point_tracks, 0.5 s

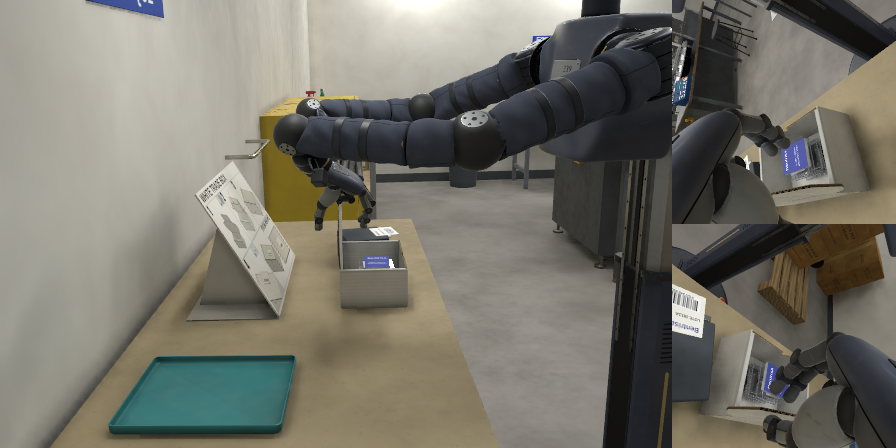R 16 -80 1544, -11 98 -14, 93 6 -36, 18, tips 15 31 125, 24 64 125, 6 65 125, -10 40 66, -21 39 60. L 11 -4 1240, -10 79 60, -95 11 -30, 75, tips 15 -2 124, 24 -91 125, 7 -92 125, -10 -40 66, -21 -39 60. Base. Camera 508, -3 -97 -25
0: (346.9, 142.5, 1.560)
1: (334.2, 189.8, 1.551)
2: (348.9, 190.4, 1.537)
3: (0.015, 0.031, 0.125)
4: (0.024, 0.064, 0.125)
5: (0.006, 0.065, 0.125)
6: (-0.010, 0.040, 0.066)
7: (-0.021, 0.039, 0.060)
10: (347.4, 169.5, 1.167)
11: (317.4, 223.8, 1.226)
12: (363.1, 218.5, 1.254)
13: (0.015, -0.002, 0.124)
14: (0.024, -0.091, 0.125)
15: (0.007, -0.092, 0.125)
16: (-0.010, -0.040, 0.066)
17: (-0.021, -0.039, 0.060)
base: (0.000, 0.000, 0.000)

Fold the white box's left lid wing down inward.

0: (346.3, 151.4, 1.558)
1: (336.6, 198.9, 1.545)
2: (345.1, 199.3, 1.537)
3: (0.015, 0.040, 0.125)
4: (0.024, 0.055, 0.125)
5: (0.006, 0.057, 0.125)
10: (346.4, 180.1, 1.180)
11: (320.7, 232.7, 1.241)
12: (357.9, 228.4, 1.264)
13: (0.015, -0.009, 0.124)
14: (0.024, -0.081, 0.125)
15: (0.007, -0.082, 0.125)
